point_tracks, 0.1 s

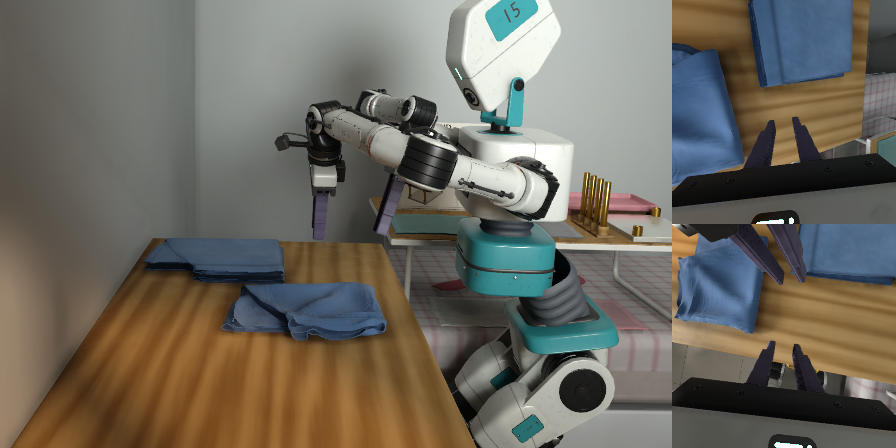R 97 9 1751, -31 95 8, -10 -12 99, 32. L -37 8 1728, -7 83 55, -7 -55 83, 32. Base. Camera 1288, 4 -98 -22
0: (397.7, 173.8, 1.741)
1: (382.0, 228.6, 1.725)
2: (378.3, 225.7, 1.777)
10: (320.9, 178.1, 1.663)
11: (316.7, 220.3, 1.750)
12: (318.0, 233.9, 1.707)
base: (0.000, 0.000, 0.000)

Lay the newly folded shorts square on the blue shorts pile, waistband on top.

0: (398.3, 175.5, 1.733)
1: (380.8, 230.0, 1.713)
2: (376.9, 227.1, 1.769)
10: (316.4, 177.8, 1.654)
11: (310.0, 221.0, 1.740)
12: (311.3, 235.3, 1.691)
